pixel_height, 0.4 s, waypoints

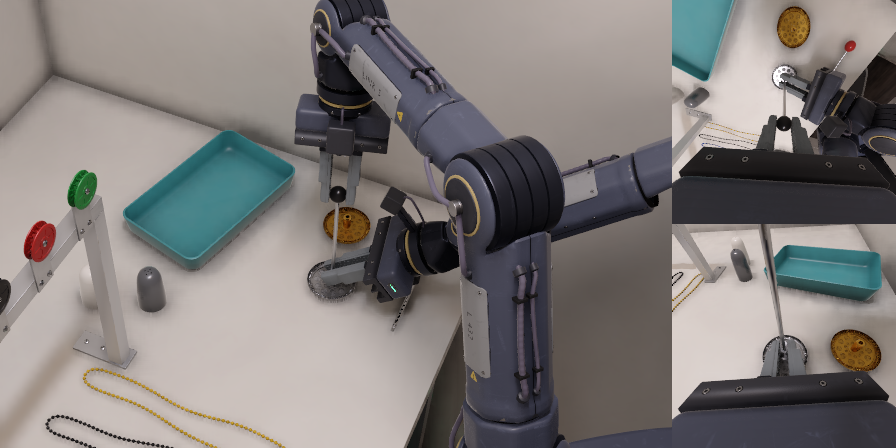R 44 1112 900, -80 57 17, 21 0 98, 10. L 44 955 900, -2 97 -26, 99 -1 -12, 20. Camera 1137, 3 75 66, 100 -4 0

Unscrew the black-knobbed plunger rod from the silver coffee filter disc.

R332272023500500500490 L337189184500452501480
